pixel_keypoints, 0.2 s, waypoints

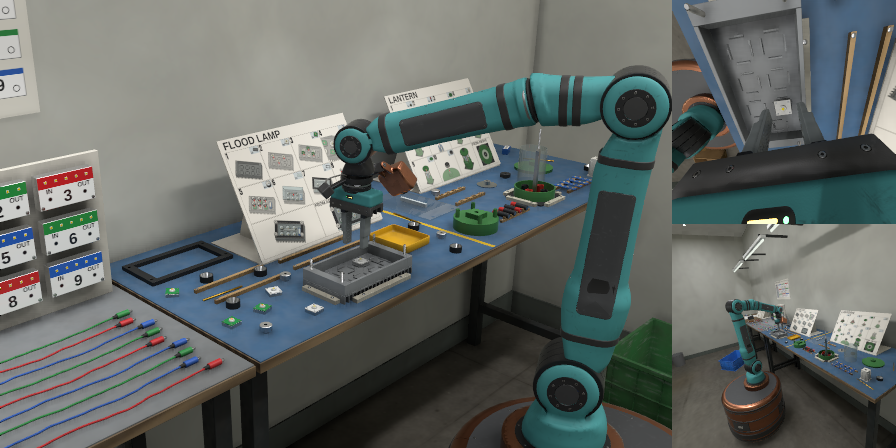R 43 35 1721, -1 93 36, -78 -23 58, 36. Base. Camera 730, 1 -93 -36

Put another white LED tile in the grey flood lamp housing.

R493437477506518482482513473
